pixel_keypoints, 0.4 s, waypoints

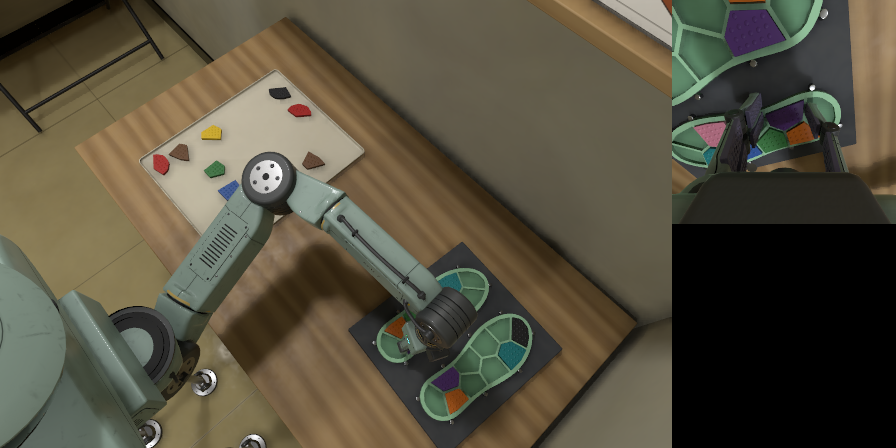R 167 239 903, 0 40 92, -96 27 -12, 56. Base. Camera 962, 0 -40 -91

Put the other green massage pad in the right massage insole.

R576631486584638490550663486 B500500500
